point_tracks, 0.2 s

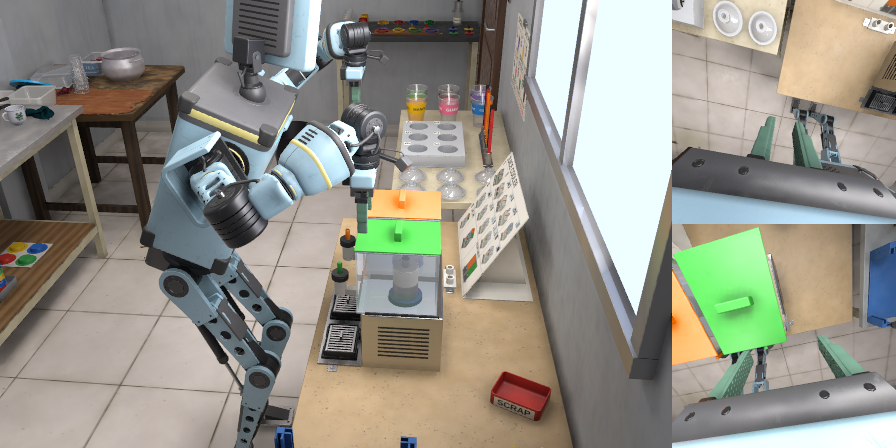R 61 -18 1409, 3 87 50, -13 50 -86, 90. L 62 -370 2030, 3 87 50, -13 50 -86, 25. Base. Camera 1109, -3 -87 -50
0: (363.2, 163.2, 1.349)
1: (366.3, 202.3, 1.456)
2: (361.3, 227.7, 1.361)
10: (354.5, 63.7, 1.970)
11: (354.4, 104.9, 2.010)
12: (356.0, 99.8, 2.049)
base: (0.000, 0.000, 0.000)

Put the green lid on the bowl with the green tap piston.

done
